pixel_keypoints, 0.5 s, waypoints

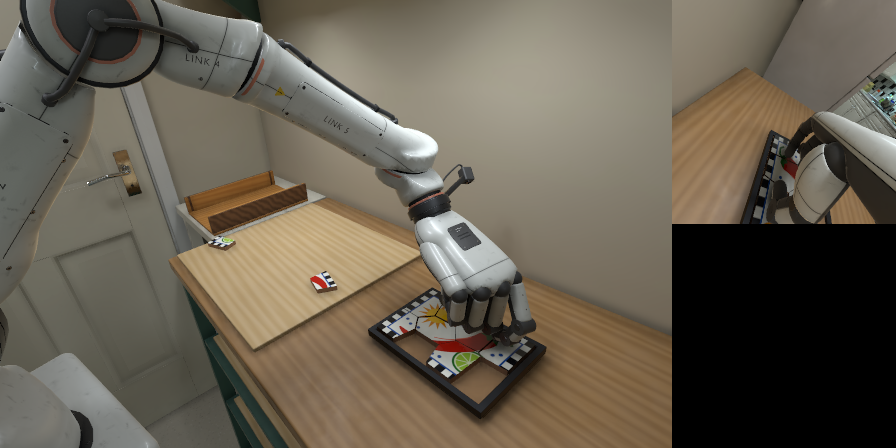R 224 164 589, 14 90 41, 46 30 -83, 28, tips 23 32 155, 24 98 157, 9 64 89, -14 61 79, -31 59 72. Base. Camera 455, -11 -89 -44

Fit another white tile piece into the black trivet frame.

R588514563579604547603616571t500501500i500501500m500498515r500496513l501496511 B500500500
